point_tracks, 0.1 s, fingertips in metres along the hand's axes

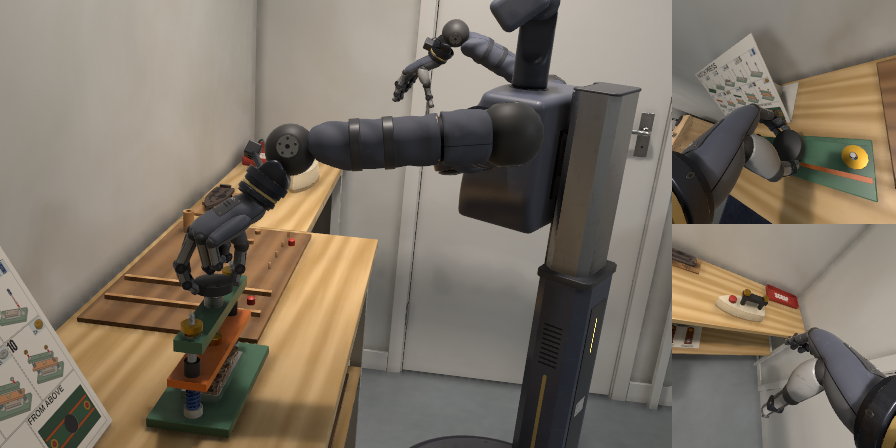R 219 -350 2044, -6 94 33, -77 -25 58, 96, tips 15 -12 123, 21 106 124, 4 106 125, -13 107 122, -28 104 102. L -178 82 1051, -7 94 34, 90 -9 44, 46, tips 16 -16 124, 24 -77 125, 6 -77 125, -10 -43 56, -22 -42 51. Base. Camera 621, 6 -94 -33
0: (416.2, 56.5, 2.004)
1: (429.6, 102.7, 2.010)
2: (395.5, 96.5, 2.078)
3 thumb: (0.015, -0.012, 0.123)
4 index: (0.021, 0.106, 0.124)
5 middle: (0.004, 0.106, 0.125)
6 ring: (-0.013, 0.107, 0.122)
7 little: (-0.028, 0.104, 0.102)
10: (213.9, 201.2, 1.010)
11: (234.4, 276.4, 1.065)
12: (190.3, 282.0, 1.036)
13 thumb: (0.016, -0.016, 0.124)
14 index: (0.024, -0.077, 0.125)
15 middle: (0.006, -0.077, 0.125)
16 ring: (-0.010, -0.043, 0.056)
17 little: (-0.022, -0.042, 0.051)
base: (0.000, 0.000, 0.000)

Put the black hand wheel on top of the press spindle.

0: (416.2, 56.5, 2.004)
1: (429.6, 102.7, 2.010)
2: (395.4, 96.5, 2.077)
10: (213.8, 203.6, 1.011)
11: (229.5, 279.2, 1.063)
12: (195.3, 283.6, 1.041)
13 thumb: (0.019, -0.048, 0.116)
14 index: (0.022, -0.060, 0.122)
15 middle: (0.006, -0.062, 0.121)
16 ring: (-0.010, -0.043, 0.055)
17 little: (-0.021, -0.042, 0.051)
